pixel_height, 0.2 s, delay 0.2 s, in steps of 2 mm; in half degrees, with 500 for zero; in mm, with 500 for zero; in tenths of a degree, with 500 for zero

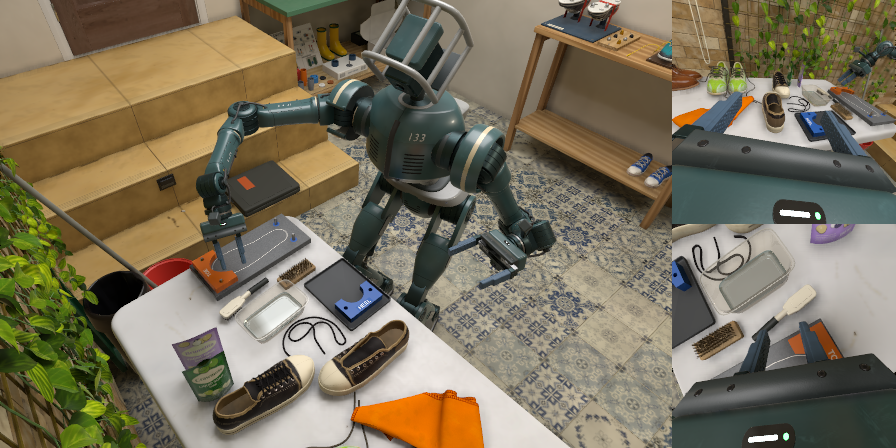R -281 914 787, 22 81 -54, -92 -1 -40, 42. L 301 820 687, -91 7 -41, -40 10 91, 110. Base. Camera 1759, -1 70 71, 100 1 0

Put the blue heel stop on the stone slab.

R268267422499540499500 L468265470 B500500500
